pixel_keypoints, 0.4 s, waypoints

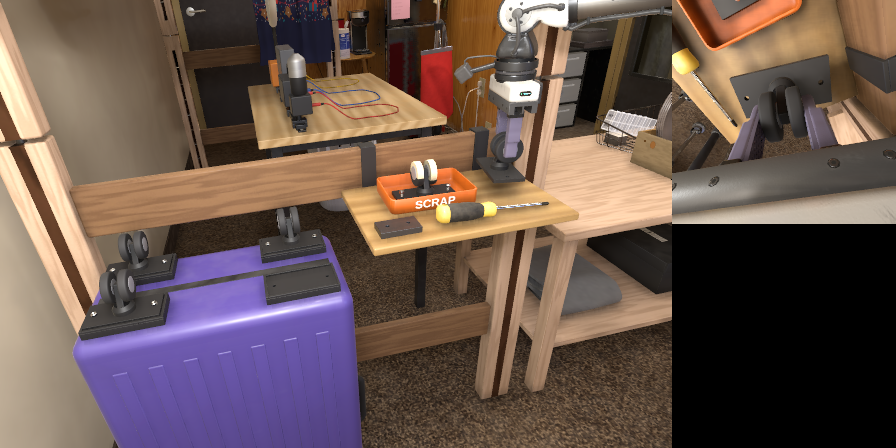R 313 -143 793, 7 87 48, 0 -48 88, 38. Base. Camera 1101, -7 -87 -48

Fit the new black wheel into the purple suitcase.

R661224437660340446647330437 B500500500
